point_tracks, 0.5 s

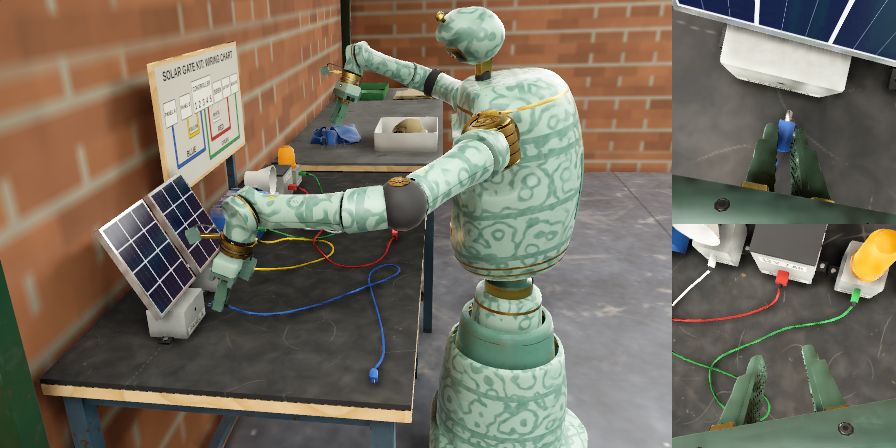R 0 -324 1893, -34 91 23, -31 -34 89, 34. L -231 156 1206, -31 86 40, 16 -37 92, 13. Base. Camera 1465, -4 -93 -36
0: (348.1, 82.8, 1.866)
1: (337.7, 121.3, 1.869)
2: (332.3, 118.2, 1.917)
10: (233.7, 250.2, 1.158)
11: (222.0, 297.1, 1.221)
12: (216.5, 305.0, 1.191)
base: (0.000, 0.000, 0.000)

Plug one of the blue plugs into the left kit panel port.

0: (348.1, 82.8, 1.866)
1: (337.7, 121.4, 1.869)
2: (332.3, 118.2, 1.917)
10: (228.0, 252.8, 1.154)
11: (215.4, 301.2, 1.211)
12: (211.9, 306.1, 1.192)
